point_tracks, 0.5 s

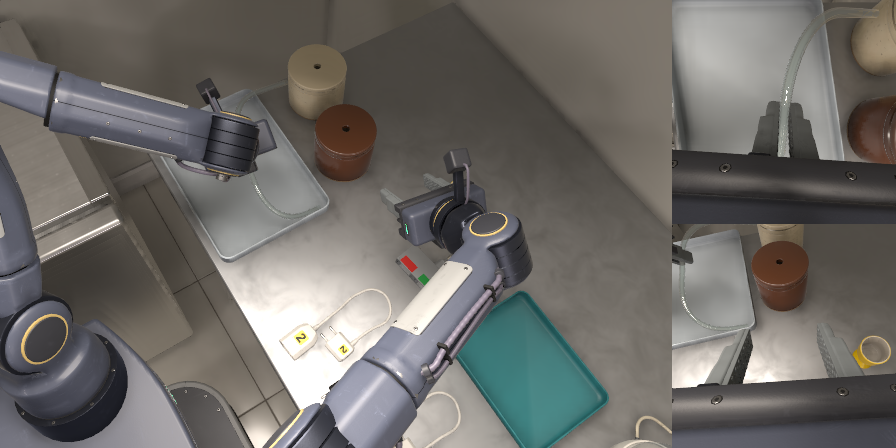R 107 -50 854, -34 -36 87, 92 -33 22, 60. L -158 -129 982, -8 -11 99, 94 -35 4, 8. Camera 948, 6 -44 -90
0: (449.5, 217.4, 0.749)
1: (383.3, 197.4, 0.845)
2: (431.8, 180.1, 0.862)
10: (235.4, 144.9, 0.863)
11: (249.6, 143.5, 0.983)
12: (233.8, 149.4, 0.982)

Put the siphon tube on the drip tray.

0: (449.5, 217.3, 0.750)
1: (383.3, 197.3, 0.845)
2: (431.8, 180.0, 0.863)
10: (208.5, 148.9, 0.923)
11: (215.3, 161.0, 1.043)
12: (204.9, 165.3, 1.039)
